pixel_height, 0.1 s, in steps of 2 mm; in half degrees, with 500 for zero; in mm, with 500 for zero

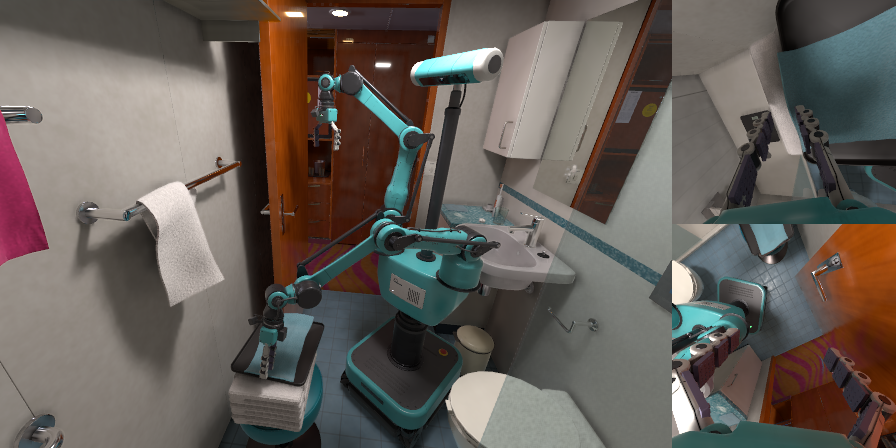R -38 179 1248, 0 100 0, -69 0 72, 116. L -202 817 657, -12 96 -25, 20 27 94, 35. Camera 1479, 1 40 92, 100 -3 0

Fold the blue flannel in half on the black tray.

R325147650500500500500 L265361348495500501500
